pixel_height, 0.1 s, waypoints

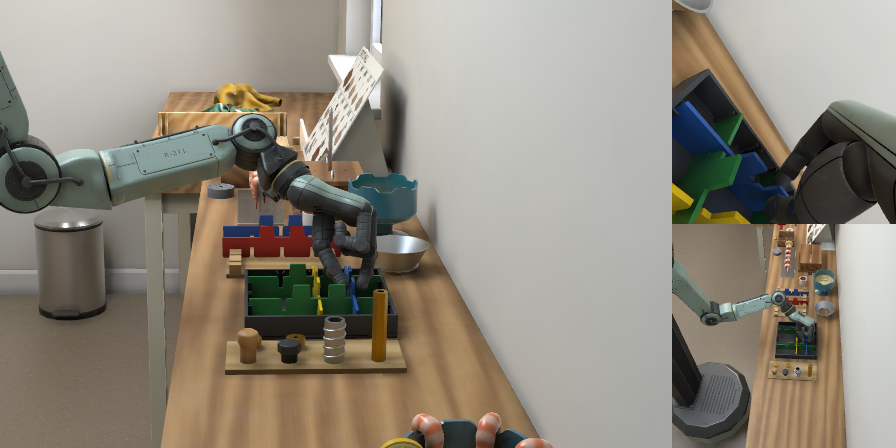R 35 529 1582, 15 86 -50, 98 -17 -1, 2, tips 19 40 148, 22 69 150, 8 54 77, -14 51 69. Camera 591, 0 27 96, 100 -2 0

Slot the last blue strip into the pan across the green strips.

R352278061501500501504t501497500i499503499m500499507r500500505
